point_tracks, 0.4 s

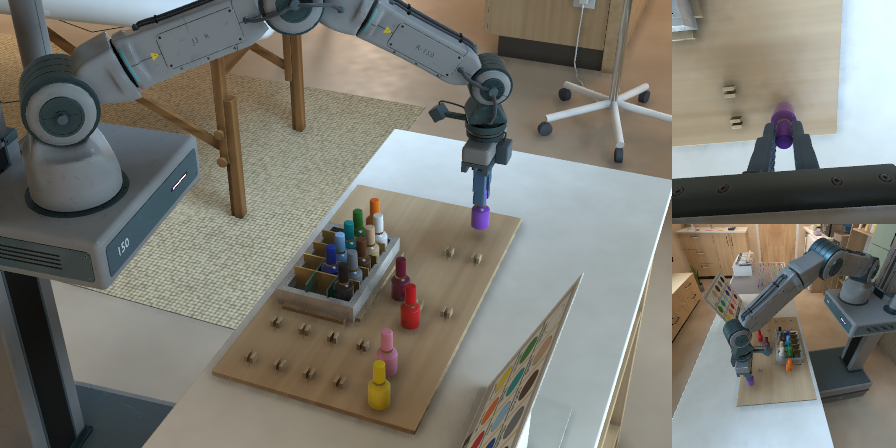R 256 -51 1747, 3 83 56, 40 -53 75, 16. Base. Camera 1043, -3 -83 -56
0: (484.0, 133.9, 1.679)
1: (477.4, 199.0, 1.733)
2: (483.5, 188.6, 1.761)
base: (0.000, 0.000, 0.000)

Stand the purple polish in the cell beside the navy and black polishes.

0: (443.8, 114.9, 1.604)
1: (439.7, 181.2, 1.664)
2: (443.5, 175.4, 1.679)
